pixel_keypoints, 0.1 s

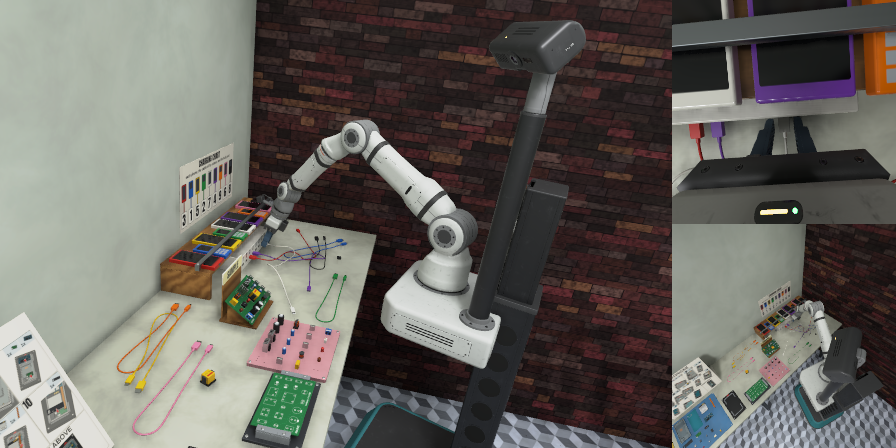R -266 68 1692, -44 81 39, 17 -35 92, 27. Base. Camera 1549, 12 -92 -37

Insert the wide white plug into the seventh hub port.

R442487500426530497431520503
